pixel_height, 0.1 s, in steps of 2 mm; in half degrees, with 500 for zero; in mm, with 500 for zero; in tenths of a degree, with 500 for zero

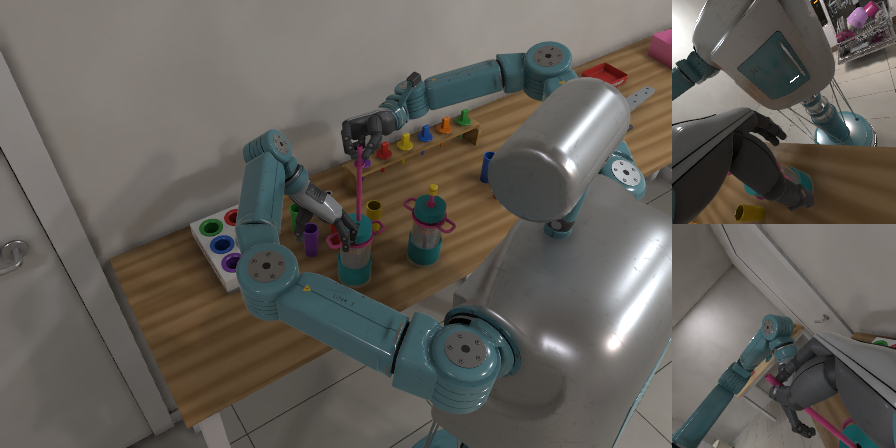R 41 693 862, -7 4 -100, -100 6 7, 0, tips 15 36 124, 16 56 125, 7 45 63. L -29 850 780, 1 100 -1, -97 1 24, 80, tips 15 1 125, 21 -94 125, 4 -95 125. Base. Camera 1917, 0 72 70, 100 1 0

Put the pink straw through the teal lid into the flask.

R358154610500500500501t500506498i501493498m500500500 L323240533500500500501t501500500i500500500m500500500 B500500500
